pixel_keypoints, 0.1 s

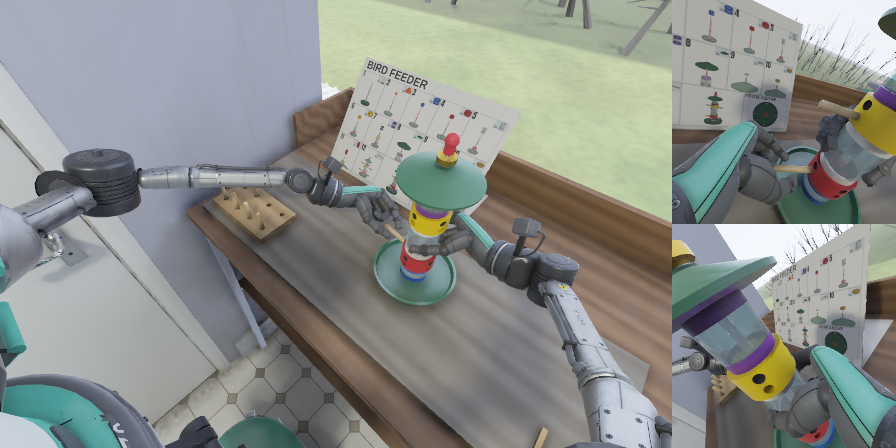R 153 21 602, -89 13 43, 20 -73 65, 42, tips 15 15 124, 24 71 125, 7 75 124, -11 44 55, -22 42 50. L 119 10 681, 59 81 2, -70 52 -49, 10, tips 15 -29 124, 15 -65 126, 6 -43 74, -10 -40 66, -21 -39 60. Base. Camera 1538, -1 -67 -74

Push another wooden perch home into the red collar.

R648503501578529509580501492t501548483i497477492m498479493r500499500l500500500 L520441512549514501559500505t500500500i500500500m500500500r500500500l500500500 B500500500
